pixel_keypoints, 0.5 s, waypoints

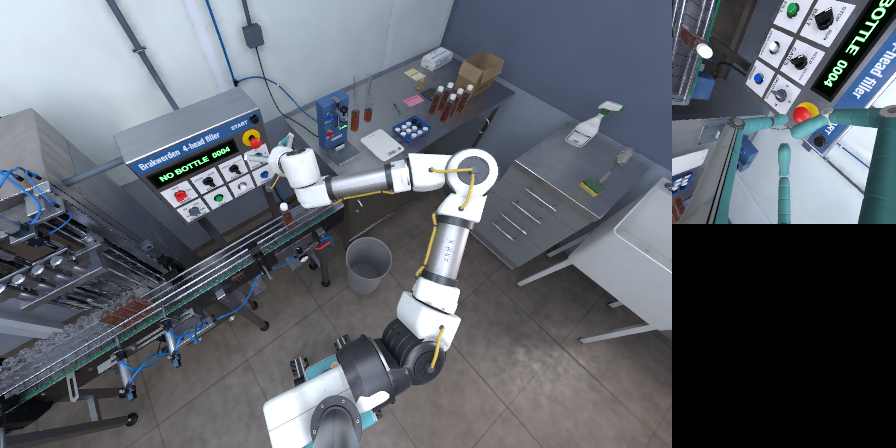R -223 -217 856, -48 -28 83, -35 -81 -48, 9, tips 0 1 199, 13 8 146, -14 8 146. Base. Camera 1998, 0 -51 -86

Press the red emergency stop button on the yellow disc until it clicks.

R441403510433406511428390506i501500500m500500501 B500500500
